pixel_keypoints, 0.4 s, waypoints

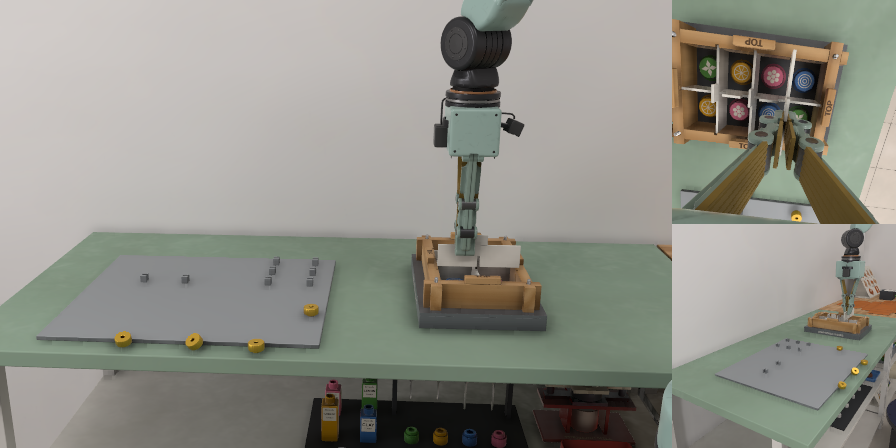R 225 32 1300, 0 96 29, -6 29 -96, 3. Base. Camera 530, 0 -96 -29

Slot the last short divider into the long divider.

R631429500626526498627531502 B500500500
